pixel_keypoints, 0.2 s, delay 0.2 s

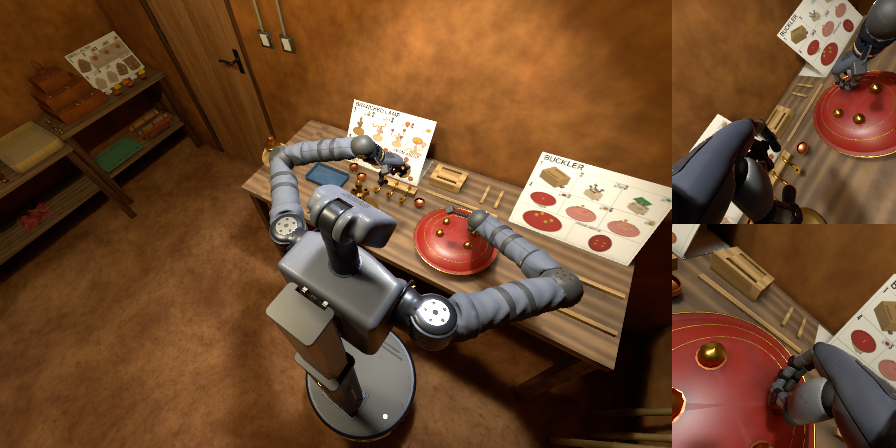R 528 23 1239, 11 58 80, 54 -71 44, 0, tips 27 48 118, 23 56 123, 6 62 124, -10 43 56, -22 41 51. L 206 -156 1151, 12 59 80, -89 42 -17, 29, tips 16 -17 107, 17 -77 108, 6 -44 74, -10 -40 66, -21 -39 60. Base. Camera 1165, -12 -59 -80

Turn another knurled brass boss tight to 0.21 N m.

R643481498634511499638508496t493514495i498489496m499485494r500500500l500500500 L557396498550438498562430498t500501500i500500500m500500500r500500500l500500500 B500500500
